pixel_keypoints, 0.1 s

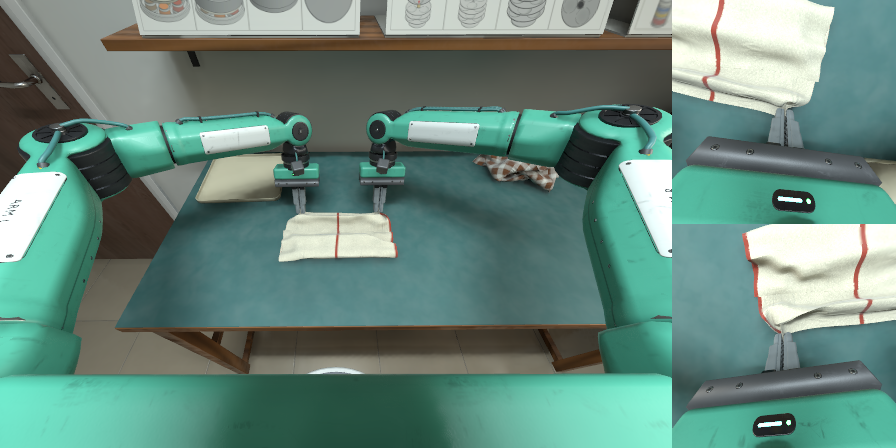R 118 -47 663, 1 86 50, -100 1 -1, 2. L -98 -43 662, 1 86 51, -100 2 -1, 2. Base. Head 0 50. Camera 1285, 0 -64 -77

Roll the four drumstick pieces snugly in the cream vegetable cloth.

R547404489545468490540469490 L458406489459471490464470490 B500500500 E500499
